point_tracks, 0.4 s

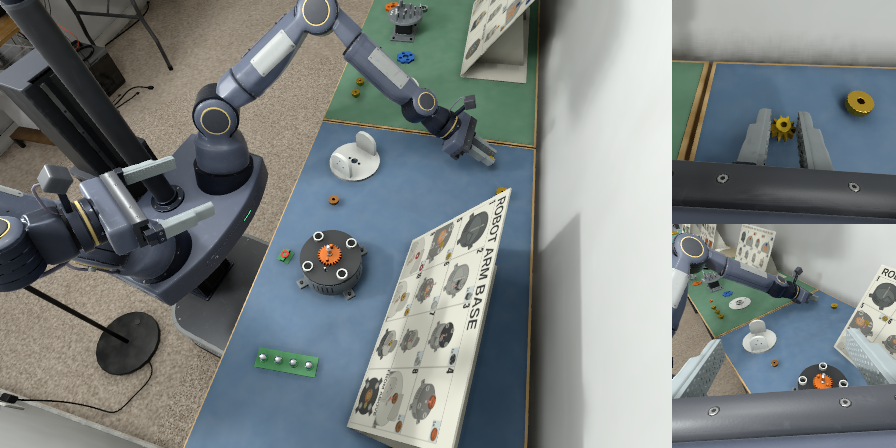R -222 -55 578, 75 -40 52, 65 61 -46, 110. L 387 -171 993, 84 50 22, -35 80 -48, 23. Base. Camera 813, -9 -54 -84
0: (97.0, 218.3, 0.516)
1: (164.4, 161.7, 0.608)
2: (206.1, 212.3, 0.548)
10: (451.4, 129.0, 0.967)
11: (486.8, 161.3, 0.983)
12: (489.6, 149.1, 1.003)
base: (0.000, 0.000, 0.000)

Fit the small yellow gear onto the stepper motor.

0: (96.9, 218.3, 0.516)
1: (164.2, 161.7, 0.608)
2: (205.9, 212.2, 0.548)
10: (429.3, 130.1, 0.924)
11: (462.2, 168.7, 0.934)
12: (466.3, 163.2, 0.942)
